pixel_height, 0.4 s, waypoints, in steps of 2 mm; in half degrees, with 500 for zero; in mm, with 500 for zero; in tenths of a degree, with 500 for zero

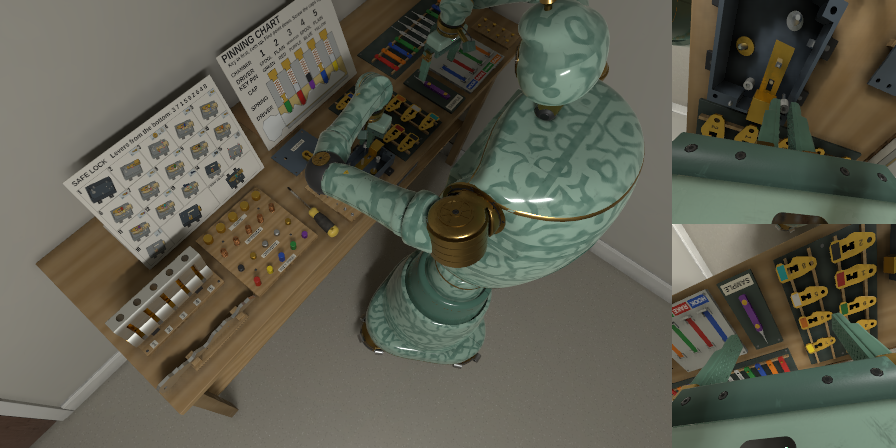R 322 906 959, 0 100 0, -74 0 -67, 110. L 128 1034 785, 1 100 0, -87 0 50, 11. Base. Camera 1950, 4 89 45, 100 -4 0

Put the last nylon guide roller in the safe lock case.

R436065522 L365141456501501499497
